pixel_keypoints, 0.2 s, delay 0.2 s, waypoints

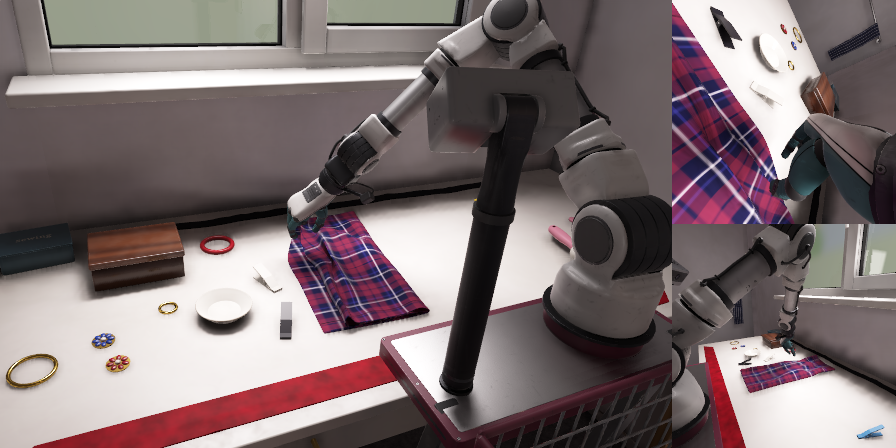R -71 16 1222, -11 59 80, -91 27 -32, 22, tips 15 22 124, 15 73 126, 7 44 74, -10 40 66. Camera 652, 6 -88 -47

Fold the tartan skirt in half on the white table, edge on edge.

R477473470480518472460526469t500500500i500500500m500500500r500500500
